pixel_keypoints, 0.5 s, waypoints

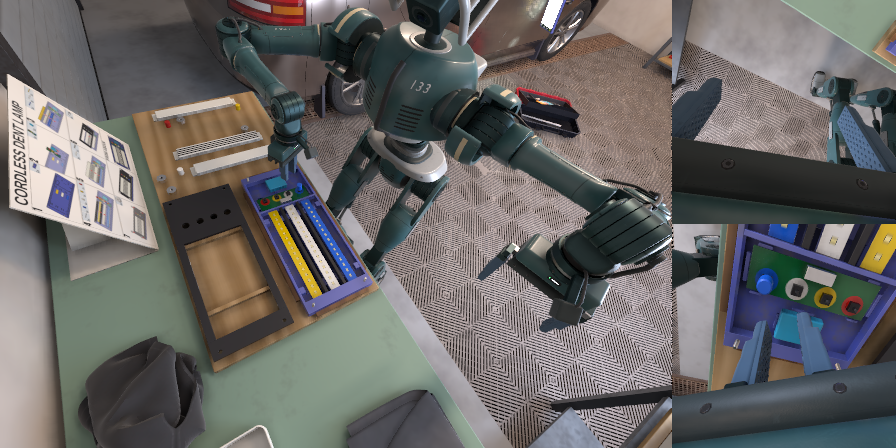R -134 -146 869, -12 56 82, -51 67 -54, 26. L 306 126 525, -12 56 82, -69 -64 34, 110. Base. Camera 1564, 12 -56 -82

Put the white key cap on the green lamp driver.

R375352488390398490379411489 L729562500
